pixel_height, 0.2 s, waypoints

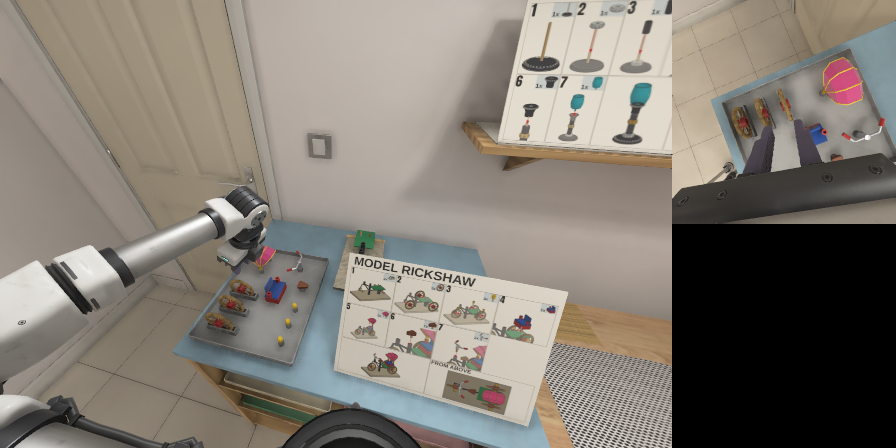R -249 447 399, -34 92 18, 40 -3 92, 27. Base. Head 9 38. Camera 626, 0 62 79, 100 0 0

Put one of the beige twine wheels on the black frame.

R240268157503489516500 B500500500
